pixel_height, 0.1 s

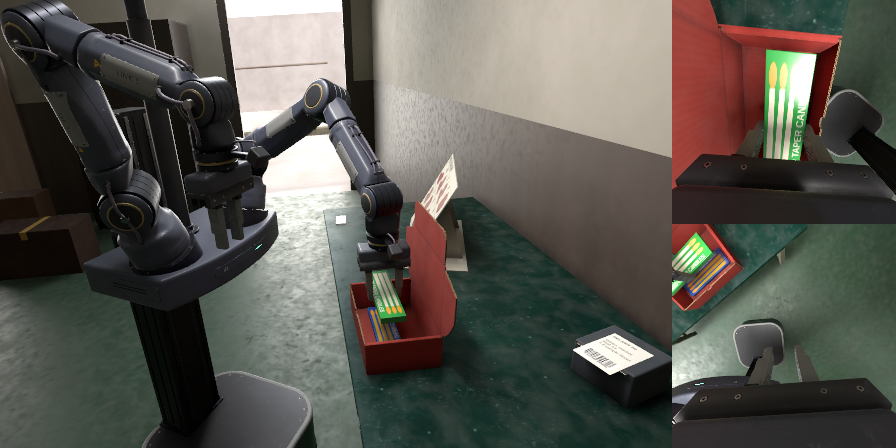R -197 273 655, 0 100 0, -43 0 -90, 30. L 80 505 829, 1 100 0, -100 1 -9, 53. Base. Camera 622, -2 37 93, 100 6 0

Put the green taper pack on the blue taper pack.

R229236349 L384307078500500500490 B500500500
